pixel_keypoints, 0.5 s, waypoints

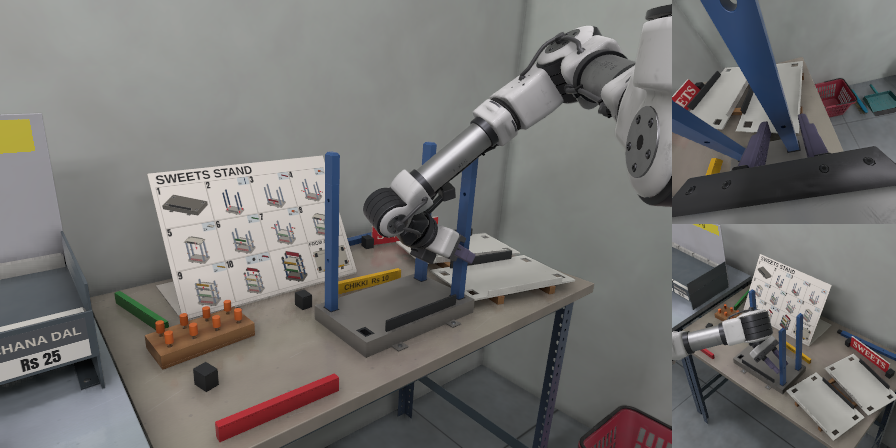R 240 57 910, 69 34 64, 58 26 -77, 40. Base. Camera 457, 1 -95 -31

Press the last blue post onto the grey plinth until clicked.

R578487475602515477626528476
